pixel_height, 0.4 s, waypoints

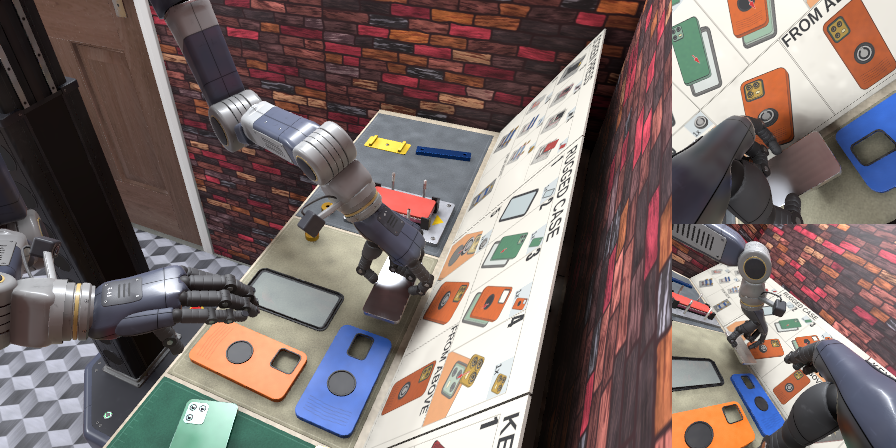R -170 492 390, 51 85 15, 81 -53 24, 96, tips 15 -12 123, 21 106 124, 4 106 125, -13 107 122, -28 104 102. L 69 590 527, 0 100 0, -90 0 43, 31, tips 15 -15 112, 15 -79 113, 6 -44 65, -10 -41 58, -22 -41 53. Base. Camera 635, -2 66 75, 100 3 0

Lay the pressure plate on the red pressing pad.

R210320143 L392285048500500500485t500487498i502512497m500500498r499498498l500499499 B500500500
